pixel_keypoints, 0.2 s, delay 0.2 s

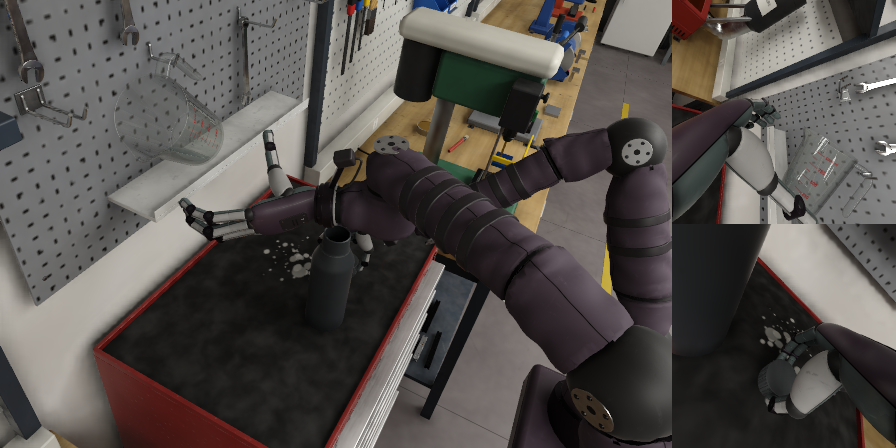R 23 86 1135, -12 75 65, -95 -27 14, 47, tips 15 11 140, 24 73 140, 6 74 140, -9 35 59, -23 34 52. L -161 -83 748, -72 -57 38, 68 -68 28, 114, tips 15 37 129, 21 -123 132, 4 -123 131, -12 -123 128, -30 -124 110. Camera 826, 12 -75 -65

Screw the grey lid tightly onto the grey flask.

R521453448524522457501518447t502528495i498484496m500486496r499502499l499500500 L461593528466480547388533558t500491505i500506502m500502501r500505504l500504503
